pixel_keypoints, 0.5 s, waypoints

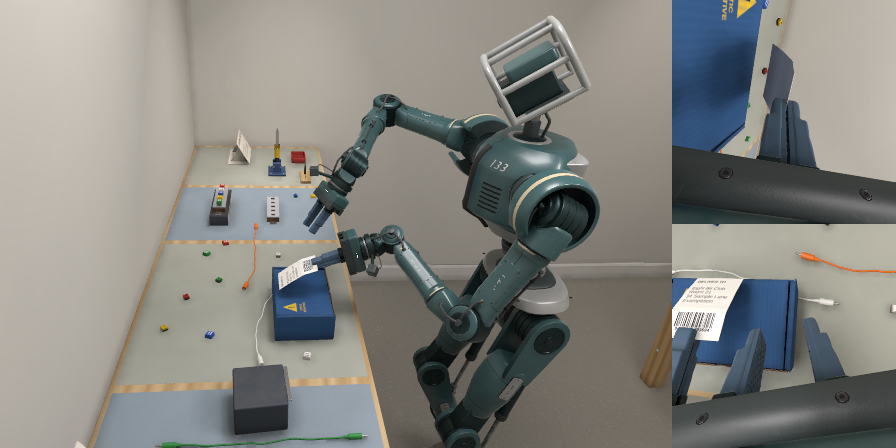R -70 4 1495, -58 80 16, -39 -44 81, 36. L -50 101 1410, -96 29 0, -25 -83 -49, 0. Base. Camera 906, 6 -89 -46

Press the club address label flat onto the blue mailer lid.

R493468480471527483465514480 L525550507481565507483575507 B500500500
